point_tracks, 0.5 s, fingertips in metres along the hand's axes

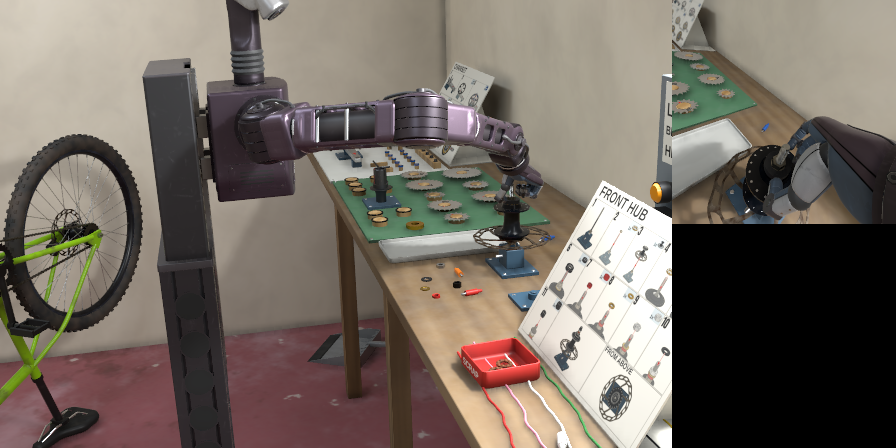R 367 -49 1798, -14 79 59, 85 -20 48, 26, tips 13 13 91, 13 66 92, 5 37 60, -9 34 52, -18 33 47. Base. Camera 673, -6 -95 -30
0: (527.9, 150.3, 1.727)
1: (503.6, 201.3, 1.787)
2: (520.4, 197.0, 1.809)
3 thumb: (0.013, 0.013, 0.091)
4 index: (0.013, 0.066, 0.092)
5 middle: (0.005, 0.037, 0.060)
6 ring: (-0.009, 0.034, 0.052)
7 little: (-0.018, 0.033, 0.047)
base: (0.000, 0.000, 0.000)

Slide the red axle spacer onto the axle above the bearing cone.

0: (521.7, 129.6, 1.703)
1: (498.6, 181.7, 1.765)
2: (513.0, 178.2, 1.783)
3 thumb: (0.014, 0.017, 0.091)
4 index: (0.014, 0.061, 0.092)
5 middle: (0.005, 0.037, 0.062)
6 ring: (-0.009, 0.034, 0.055)
7 little: (-0.017, 0.033, 0.049)
